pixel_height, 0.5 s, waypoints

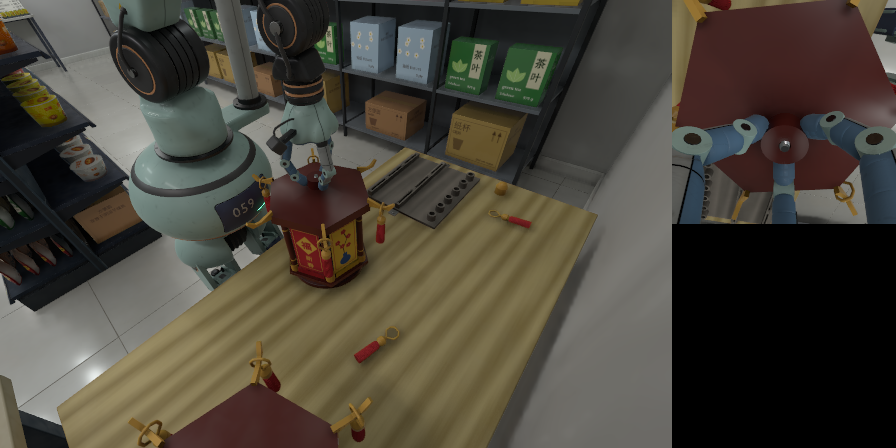R -63 331 473, -1 100 0, -54 0 84, 29, tips 0 -22 147, 20 11 146, -20 11 146. Base. Camera 562, -5 69 72, 100 8 0

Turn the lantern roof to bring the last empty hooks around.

R316178228500500500484t500514494i485490492m515491492 B500500500
